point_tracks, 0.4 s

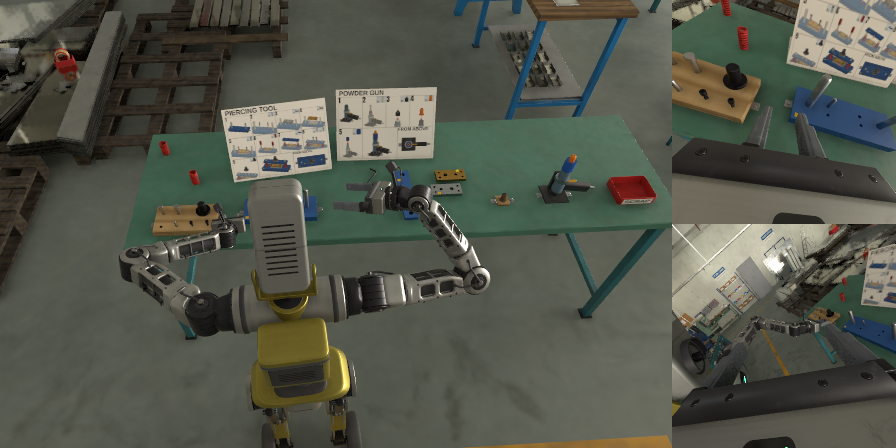R 24 -78 1350, -95 -6 31, 31 -47 83, 110. L -384 -26 1778, -13 -34 93, 99 -13 8, 34. Base. Camera 1518, -1 -61 -79
0: (386.1, 196.7, 1.312)
1: (336.5, 205.1, 1.296)
2: (350.2, 185.1, 1.403)
10: (227.2, 227.3, 1.666)
11: (237.2, 215.0, 1.780)
12: (222.5, 217.0, 1.776)
base: (0.000, 0.000, 0.000)

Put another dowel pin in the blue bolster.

10: (200.6, 231.9, 1.655)
11: (210.3, 219.4, 1.770)
12: (195.4, 222.1, 1.763)
